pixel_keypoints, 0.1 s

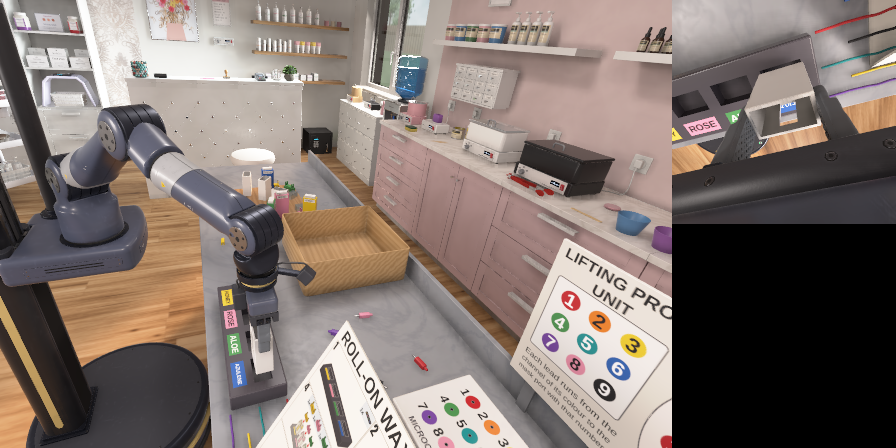R -142 205 666, -6 88 48, 34 47 -81, 57. Base. Camera 645, 7 -88 -47

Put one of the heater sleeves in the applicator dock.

R422584501421641494427679508 B500500500
